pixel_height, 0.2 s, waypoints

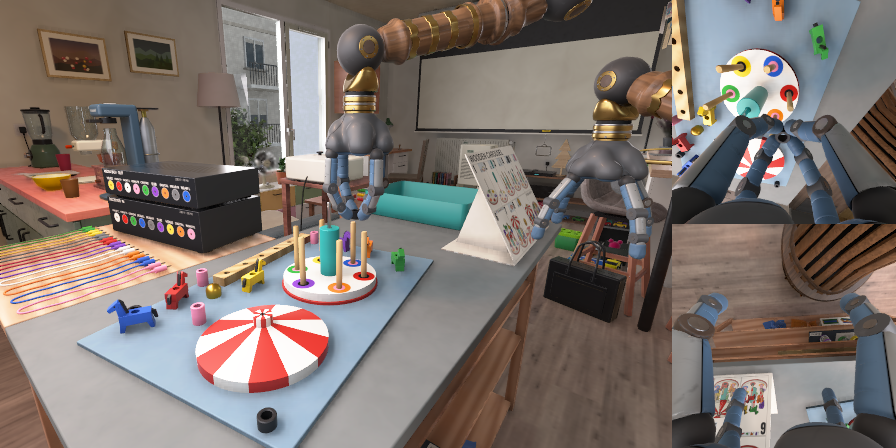R 518 216 682, 0 100 0, -100 0 -3, 195, tips 0 -110 179, 109 0 179, 0 109 179, -109 0 179. L 41 165 670, -1 100 0, 86 1 50, 17, tips 0 15 178, 16 0 178, 0 -22 179, -20 0 179. Base. Camera 346, 0 28 96, 100 0 0

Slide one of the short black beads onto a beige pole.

R590230130500500500500 L363217159500500499485t500494496i487497493m499516492r515496492 B500500500
